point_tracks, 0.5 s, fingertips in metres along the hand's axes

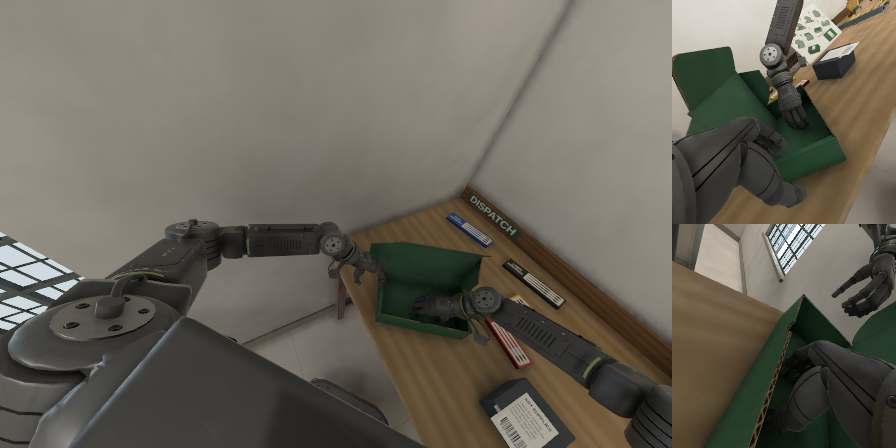R 283 288 696, 0 61 79, -95 -25 19, 49, tips 12 8 104, 18 68 105, 3 70 105, -10 71 102, -23 73 92. L 99 171 661, 10 76 64, -99 7 8, 50, tips 13 -8 104, 17 -71 106, 3 -71 105, -10 -71 102, -23 -73 92. Base. Head 24 49. Camera 730, 0 -65 -76
0: (440.8, 302.9, 0.601)
1: (437.7, 319.4, 0.689)
2: (415.0, 312.0, 0.702)
3 thumb: (0.012, 0.008, 0.104)
4 index: (0.018, 0.068, 0.105)
5 middle: (0.003, 0.070, 0.105)
6 ring: (-0.010, 0.071, 0.102)
7 little: (-0.023, 0.073, 0.092)
10: (368.4, 253.6, 0.583)
11: (356.8, 281.5, 0.663)
12: (380.7, 280.2, 0.658)
13 thumb: (0.013, -0.008, 0.104)
14 index: (0.017, -0.071, 0.106)
15 middle: (0.003, -0.071, 0.105)
16 ring: (-0.010, -0.071, 0.102)
17 little: (-0.023, -0.073, 0.092)
base: (0.000, 0.000, 0.000)
head: (0.411, 0.864)

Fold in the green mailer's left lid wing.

0: (440.0, 300.7, 0.612)
1: (436.8, 320.4, 0.694)
2: (414.5, 313.0, 0.708)
3 thumb: (0.013, 0.010, 0.104)
4 index: (0.018, 0.070, 0.105)
10: (346.8, 243.0, 0.604)
11: (343.9, 280.3, 0.656)
12: (365.2, 270.8, 0.670)
13 thumb: (0.013, -0.009, 0.104)
14 index: (0.017, -0.071, 0.105)
